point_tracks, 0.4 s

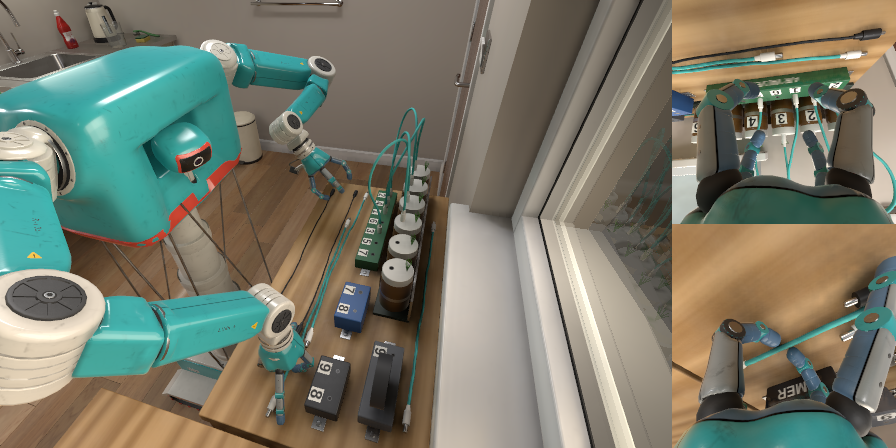R -96 301 685, 7 75 66, 100 -4 -7, 14, tips 0 -14 111, 96 0 108, 0 14 111, -96 0 108. L 3 -108 960, 64 68 36, -21 -29 93, 72, tips 0 42 123, 42 0 123, 0 -43 123, -43 0 123. Base. Camera 672, -4 -75 -66
0: (277.1, 338.9, 0.606)
1: (279.8, 369.3, 0.686)
2: (296.4, 369.3, 0.684)
3: (0.000, -0.014, 0.111)
4: (0.096, 0.000, 0.108)
5: (0.000, 0.014, 0.111)
6: (-0.096, 0.000, 0.108)
10: (308.4, 153.9, 0.917)
11: (332.8, 182.6, 1.003)
12: (339.7, 188.6, 0.918)
13: (0.000, 0.042, 0.123)
14: (0.042, 0.000, 0.123)
15: (0.000, -0.043, 0.123)
16: (-0.043, 0.000, 0.123)
base: (0.000, 0.000, 0.000)

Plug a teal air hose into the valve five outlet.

0: (277.5, 339.8, 0.608)
1: (281.4, 370.0, 0.688)
2: (295.6, 370.0, 0.685)
3: (0.000, -0.011, 0.111)
4: (0.096, 0.000, 0.109)
5: (0.000, 0.010, 0.111)
10: (308.5, 154.0, 0.917)
11: (332.9, 182.7, 1.003)
12: (339.8, 188.7, 0.918)
13: (0.000, 0.043, 0.123)
14: (0.043, 0.000, 0.123)
15: (0.000, -0.043, 0.124)
